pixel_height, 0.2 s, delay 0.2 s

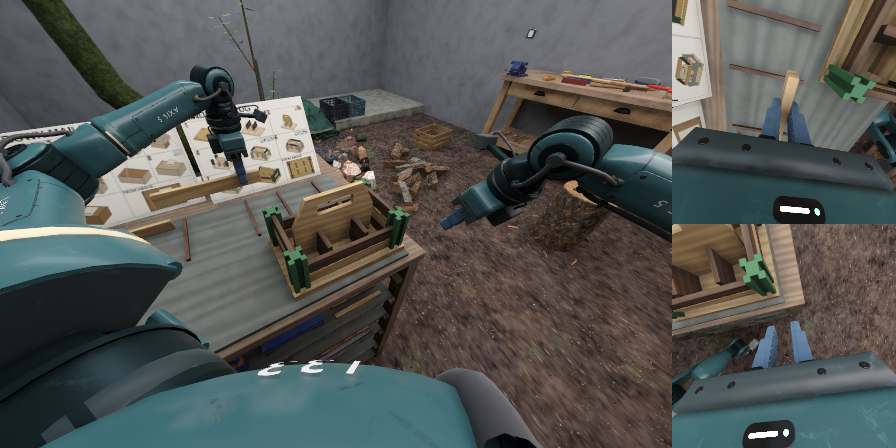R 237 306 337, -21 91 37, 88 0 48, 20. L -244 307 510, -1 100 -1, 48 0 -88, 11. Base. Head 29 43. Camera 491, 0 68 73, 100 0 0

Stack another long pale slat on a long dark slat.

R451220184500500500500 L280174185500500500489 B500500500 E499500
